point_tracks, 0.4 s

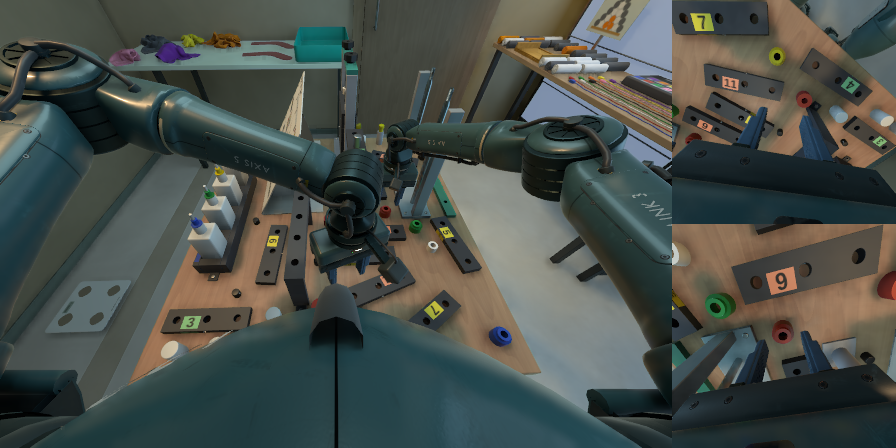R 153 -68 690, -1 64 77, -100 2 -3, 46. L 19 88 425, -1 64 77, -92 29 -25, 46. Base. Head 0 50. Camera 547, 0 -64 -77
0: (394.7, 166.7, 0.598)
1: (397.4, 199.8, 0.691)
2: (375.3, 200.3, 0.689)
10: (349.1, 230.9, 0.332)
11: (328.8, 277.6, 0.416)
12: (361.7, 265.0, 0.433)
base: (0.000, 0.000, 0.000)
head: (0.001, 0.873)

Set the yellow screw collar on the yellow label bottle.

0: (394.6, 166.3, 0.597)
1: (397.3, 199.6, 0.690)
2: (375.2, 200.0, 0.688)
10: (383.9, 278.6, 0.342)
11: (356.6, 312.2, 0.429)
12: (389.9, 303.2, 0.440)
head: (0.001, 0.872)
